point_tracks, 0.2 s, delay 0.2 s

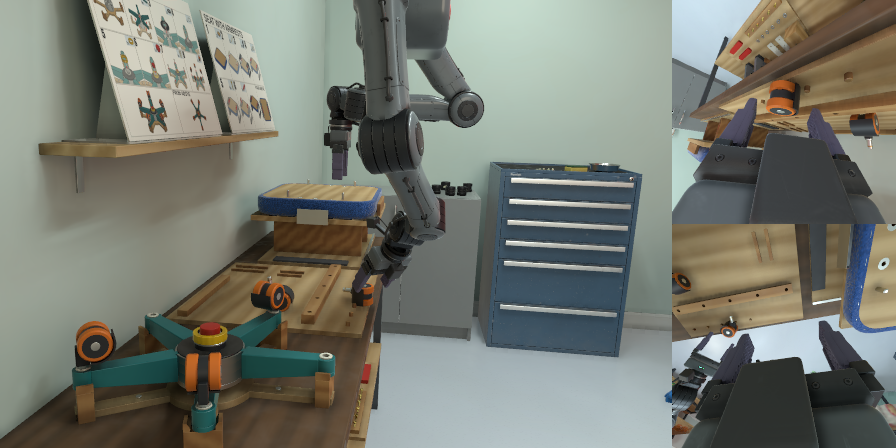R 11 -144 1587, -3 98 19, 14 -19 97, 94. L 87 143 1355, -35 64 68, -86 8 -51, 74. Base. Camera 474, 3 -98 -19
0: (340.0, 130.1, 1.564)
1: (336.1, 174.6, 1.532)
2: (341.5, 170.7, 1.642)
10: (391.4, 252.0, 1.273)
11: (354.7, 284.3, 1.331)
12: (386.4, 279.2, 1.379)
base: (0.000, 0.000, 0.000)

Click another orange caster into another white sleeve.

0: (339.9, 130.0, 1.564)
1: (336.0, 174.5, 1.532)
2: (341.3, 170.6, 1.643)
10: (383.8, 261.5, 1.299)
11: (348.6, 292.6, 1.359)
12: (380.4, 287.6, 1.405)
